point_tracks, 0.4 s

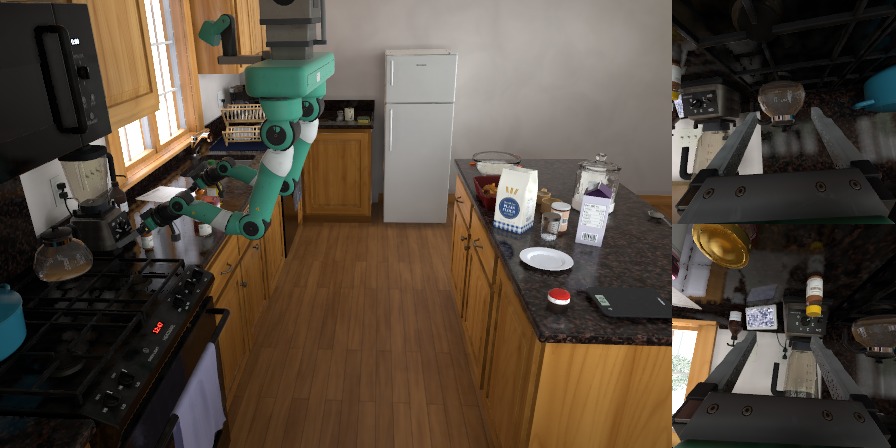R -619 -109 2017, -82 46 33, -15 39 -91, 80. L -678 46 1654, -82 46 33, -15 39 -91, 80. Base. Camera 867, -2 -92 -39
0: (201.8, 181.0, 1.977)
1: (184.8, 191.5, 2.062)
2: (174.0, 200.0, 1.971)
10: (153.2, 220.1, 1.614)
11: (119.1, 243.7, 1.608)
12: (135.1, 231.0, 1.699)
base: (0.000, 0.000, 0.000)

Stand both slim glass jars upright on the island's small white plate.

0: (201.8, 181.0, 1.977)
1: (184.8, 191.6, 2.062)
2: (174.1, 200.1, 1.971)
10: (153.3, 220.2, 1.614)
11: (119.2, 243.7, 1.608)
12: (135.2, 231.0, 1.699)
base: (0.018, -0.118, -0.054)
